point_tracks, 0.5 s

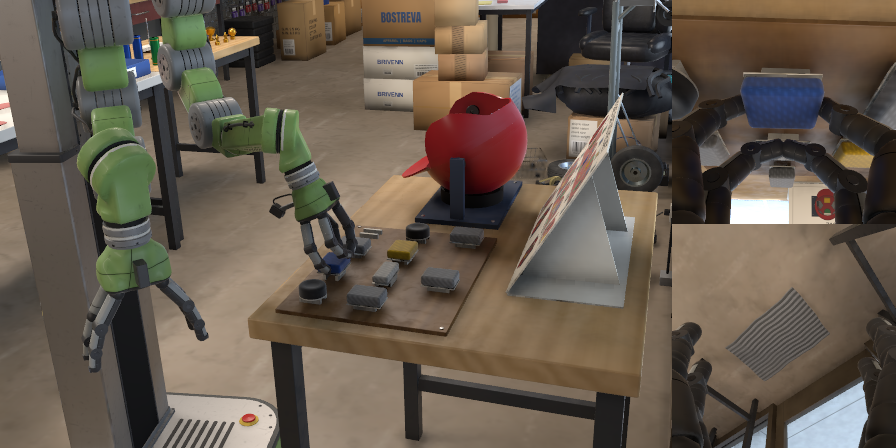R -260 160 1102, 6 93 37, 88 -22 42, 126, tips 18 -74 147, 18 74 147, -18 74 147, -18 -74 147. L 10 59 1467, 43 89 18, 37 -35 86, 51, tips 18 32 146, 18 -35 146, -18 -5 139, -18 5 139. Base. Camera 629, -6 -93 -36
0: (131.5, 260.2, 1.059)
1: (90.9, 355.6, 1.072)
2: (195.7, 325.6, 1.133)
3: (0.018, -0.074, 0.147)
4: (0.018, 0.074, 0.147)
5: (-0.018, 0.074, 0.147)
6: (-0.018, -0.074, 0.147)
10: (311.7, 196.8, 1.446)
11: (347.3, 248.2, 1.497)
12: (333.0, 263.3, 1.437)
13: (0.018, 0.032, 0.146)
14: (0.018, -0.035, 0.146)
15: (-0.018, -0.005, 0.139)
16: (-0.018, 0.005, 0.139)
base: (0.000, 0.000, 0.000)

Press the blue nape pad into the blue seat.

0: (131.5, 259.9, 1.059)
1: (90.9, 355.4, 1.072)
2: (195.7, 325.4, 1.133)
10: (335.9, 157.7, 1.477)
11: (362.7, 216.6, 1.510)
12: (360.3, 219.2, 1.454)
13: (0.018, -0.004, 0.132)
14: (0.018, 0.015, 0.124)
15: (-0.018, 0.012, 0.129)
16: (-0.018, -0.012, 0.130)
